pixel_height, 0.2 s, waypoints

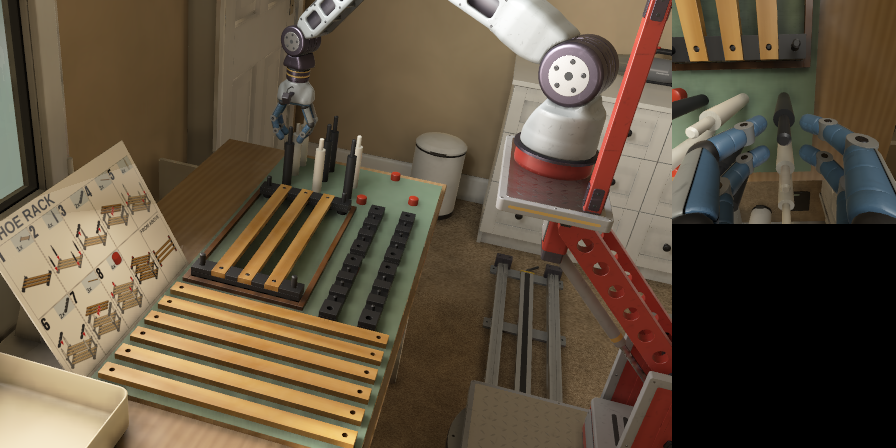R -37 704 1722, 0 100 0, -97 0 26, 33, tips 18 -25 146, 18 24 146, -18 24 146, -18 -24 147. Base. Camera 855, 5 49 87, 99 -11 0

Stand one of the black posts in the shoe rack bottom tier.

R291143122500500500487t500505500i500494500m500494500r500507500
